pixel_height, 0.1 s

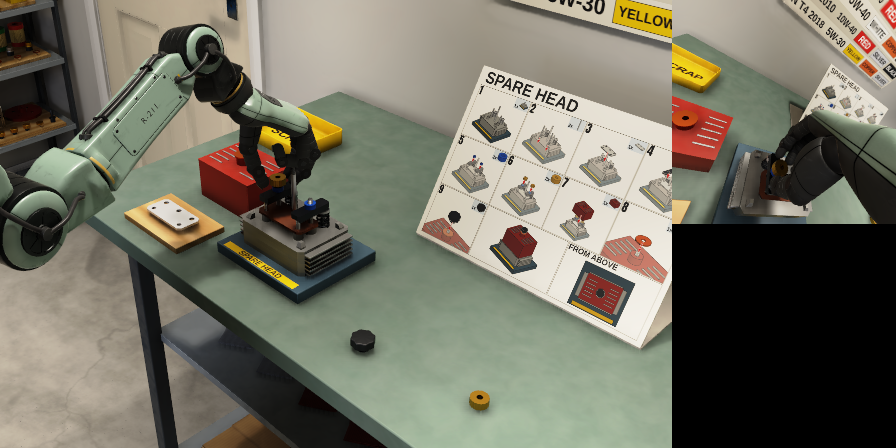R -95 644 1180, 0 100 1, 92 0 40, 29, tips 19 33 149, 31 80 150, 8 80 149, -13 48 78. Base. Camera 785, 0 53 85, 100 0 0

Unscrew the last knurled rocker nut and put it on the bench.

R276174140499536500494t500504500i500496500m500496500r500500502 B500500500
